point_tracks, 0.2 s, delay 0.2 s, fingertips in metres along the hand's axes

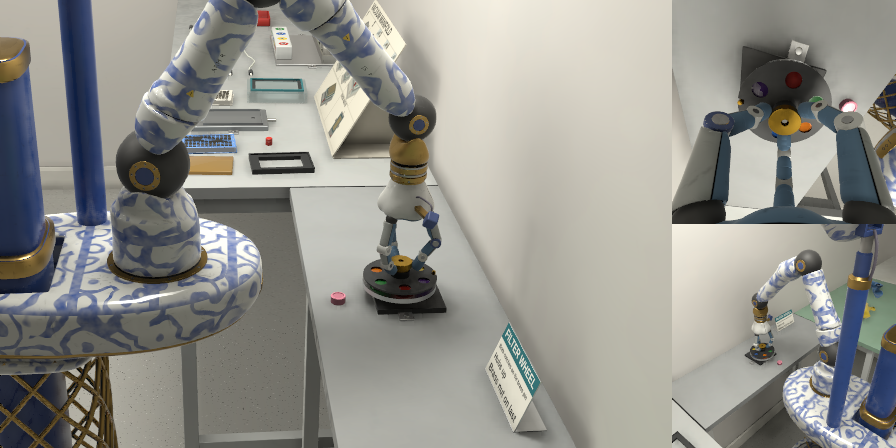R 109 61 1587, -4 90 43, -99 -10 12, 36, tips 0 -25 147, 23 13 147, -22 13 147. Base. Camera 817, 4 -90 -44
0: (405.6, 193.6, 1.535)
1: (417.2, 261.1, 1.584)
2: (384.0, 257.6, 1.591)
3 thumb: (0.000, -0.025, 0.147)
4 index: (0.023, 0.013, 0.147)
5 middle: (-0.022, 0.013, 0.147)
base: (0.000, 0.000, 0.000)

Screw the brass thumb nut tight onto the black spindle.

0: (405.7, 193.8, 1.535)
1: (411.0, 262.1, 1.581)
2: (390.2, 257.0, 1.594)
3 thumb: (0.000, -0.009, 0.139)
4 index: (0.001, 0.001, 0.136)
5 middle: (-0.001, 0.001, 0.136)
